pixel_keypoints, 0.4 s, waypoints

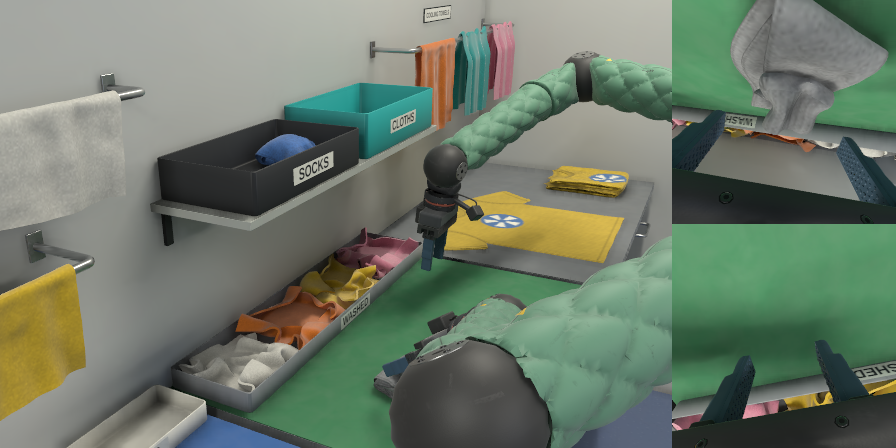R 207 74 1480, -7 92 39, -48 31 -82, 60. L 134 222 1162, -51 37 78, -76 23 -60, 110. Base. Camera 684, -1 -94 -34

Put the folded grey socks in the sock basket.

R602472500 L614638504551710498605672497 B500500500
